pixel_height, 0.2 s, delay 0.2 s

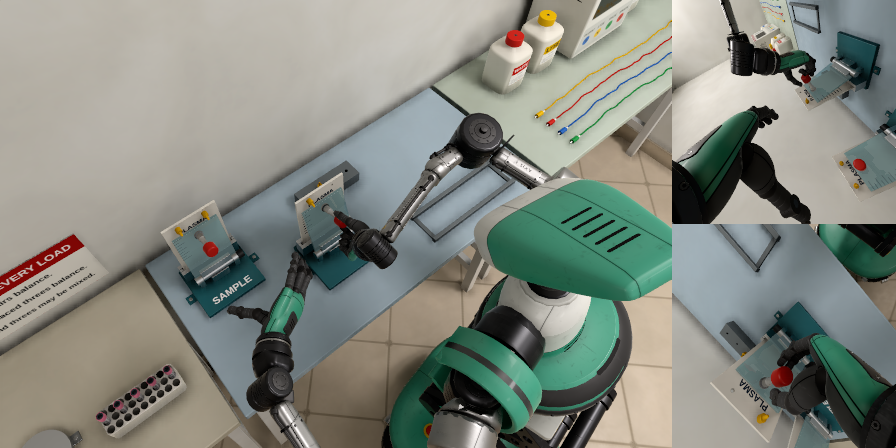R -13 1008 635, -60 25 76, 36 93 -2, 35, tips 15 22 124, 23 72 125, 6 72 125, -10 40 66, -21 39 60. L -161 874 409, -60 25 76, -78 -1 -62, 96, tips 15 27 114, 21 -121 115, 4 -122 115, -13 -122 112, -28 -117 92. Base. Camera 1201, -2 85 53, 100 3 0

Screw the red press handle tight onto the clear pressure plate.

R341220192555477430501t500500500i500500500m500500500l500500500 L263284327500500500500t500501499i500500500m500500500r500500500l500498499 B500500500
